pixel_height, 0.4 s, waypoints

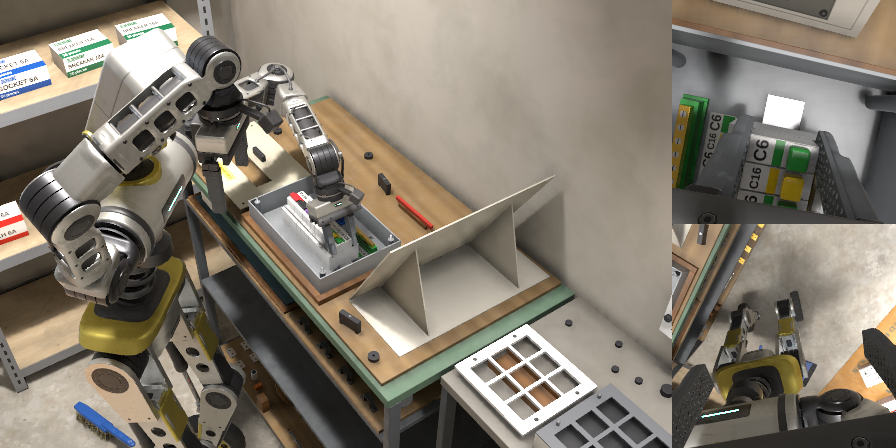R -184 748 969, 0 100 0, -19 0 -98, 110. L -16 1202 1315, 19 94 -28, -84 1 -54, 44. Base. Camera 1281, -2 66 76, 100 3 0

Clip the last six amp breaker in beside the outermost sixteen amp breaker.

R229180533 L342242083500500500511 B500500500
